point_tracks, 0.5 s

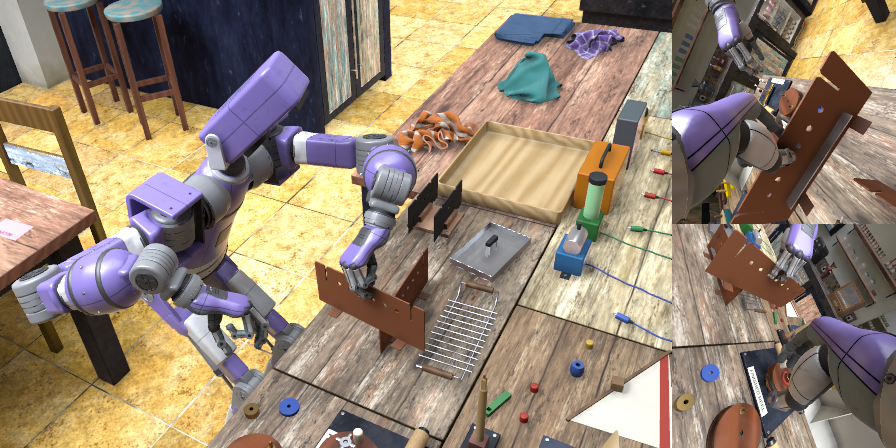R -176 226 1247, 23 92 33, 97 -25 3, 42, tips 15 18 125, 24 75 126, 6 75 125, -10 40 66. L 63 137 1355, 24 91 34, 83 -37 42, 0, tips 18 -40 124, 25 -55 127, 2 -49 125, -9 -33 67. Base. Camera 1153, -8 -80 -60
0: (223.4, 286.9, 1.207)
1: (225.4, 347.4, 1.246)
2: (257.4, 339.0, 1.248)
3: (0.015, 0.018, 0.125)
4: (0.024, 0.075, 0.126)
5: (0.006, 0.075, 0.125)
6: (-0.010, 0.040, 0.066)
10: (352.0, 237.2, 1.314)
11: (369.6, 288.1, 1.359)
12: (361.7, 292.2, 1.350)
13: (0.018, -0.040, 0.124)
14: (0.025, -0.055, 0.127)
15: (0.002, -0.049, 0.125)
16: (-0.009, -0.033, 0.067)
base: (0.000, 0.000, 0.000)

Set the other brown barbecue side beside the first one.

0: (223.1, 286.4, 1.208)
1: (225.1, 347.0, 1.247)
2: (257.1, 338.6, 1.248)
3: (0.015, 0.017, 0.124)
4: (0.024, 0.075, 0.125)
5: (0.007, 0.076, 0.126)
10: (353.2, 209.3, 1.356)
11: (364.5, 262.5, 1.395)
12: (355.2, 264.2, 1.392)
13: (0.019, -0.068, 0.110)
14: (0.021, -0.042, 0.121)
15: (0.005, -0.038, 0.118)
16: (-0.009, -0.032, 0.067)
